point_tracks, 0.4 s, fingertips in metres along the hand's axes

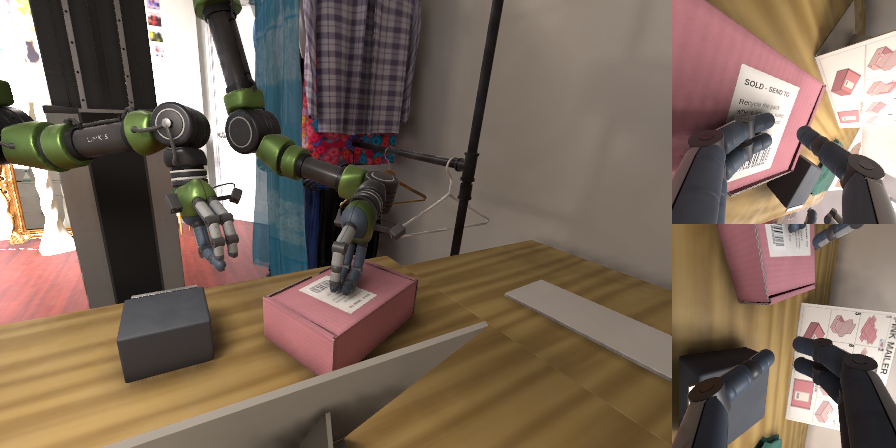R -185 52 533, 50 79 -35, 48 -59 -65, 18, tips 0 -18 145, 12 17 146, -12 17 146. L 5 97 552, -31 87 -37, -23 -45 -86, 23, tips 0 22 145, 12 -18 146, -12 -19 146. Base. Camera 1174, 4 -95 -32
0: (194.3, 198.5, 0.575)
1: (217.8, 261.1, 0.545)
2: (223.6, 248.7, 0.520)
3 thumb: (0.000, -0.018, 0.145)
4 index: (0.012, 0.017, 0.146)
5 middle: (-0.012, 0.017, 0.146)
10: (358.1, 218.6, 0.597)
11: (335.0, 276.7, 0.534)
12: (340.8, 284.4, 0.571)
13 thumb: (0.000, 0.022, 0.145)
14 index: (0.012, -0.018, 0.146)
15 middle: (-0.012, -0.019, 0.146)
base: (0.000, 0.000, 0.000)

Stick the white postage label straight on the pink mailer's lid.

0: (180.9, 188.3, 0.564)
1: (201.4, 258.2, 0.548)
2: (212.5, 230.6, 0.496)
3 thumb: (0.000, -0.039, 0.145)
4 index: (0.012, 0.038, 0.146)
5 middle: (-0.012, 0.038, 0.146)
10: (365.5, 196.0, 0.601)
11: (340.2, 245.5, 0.519)
12: (350.5, 264.4, 0.592)
13 thumb: (0.000, 0.041, 0.145)
14 index: (0.012, -0.051, 0.146)
15 middle: (-0.012, -0.043, 0.147)
